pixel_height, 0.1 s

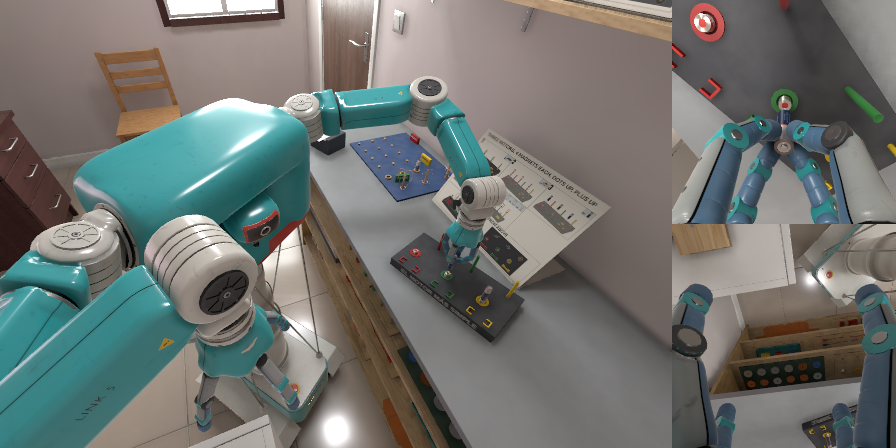R -108 421 161, 0 100 0, 53 0 85, 126, tips 0 -73 123, 72 0 123, 0 72 123, -72 0 123. L 322 631 529, 0 100 0, 71 0 70, 10, tips 0 12 123, 12 0 123, 0 -12 123, -12 0 123. Base. Camera 745, 1 70 72, 100 -2 0

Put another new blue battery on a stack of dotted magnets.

R248367324500500500500i500500500 L453258106500500500490t500495498i493500497m500507496r508500497 B500500500
